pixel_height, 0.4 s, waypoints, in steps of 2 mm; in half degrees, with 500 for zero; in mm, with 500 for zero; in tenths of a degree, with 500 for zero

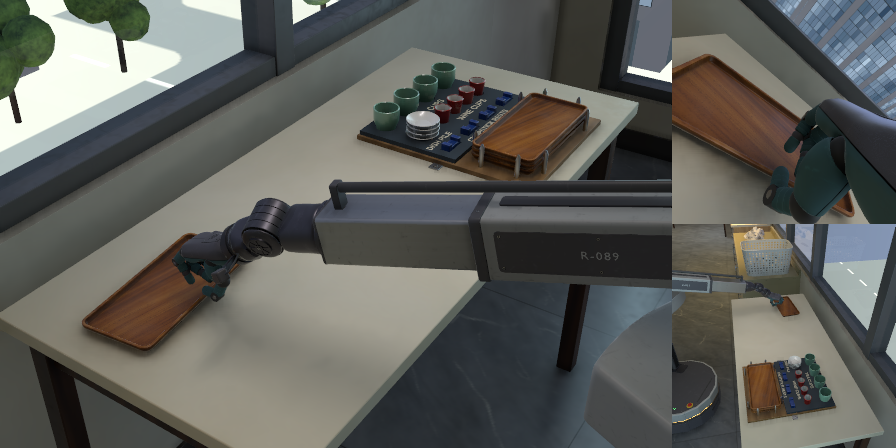R -242 908 1168, -17 98 12, -79 -21 57, 5, tips 17 30 104, 18 65 105, 6 36 87, -9 31 79, -18 32 70. Base. Camera 1755, -1 56 83, 100 2 0

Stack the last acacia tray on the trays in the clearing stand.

R200300413500498500499t500499500i499500499m500500501r500500499l501500500 B500500500
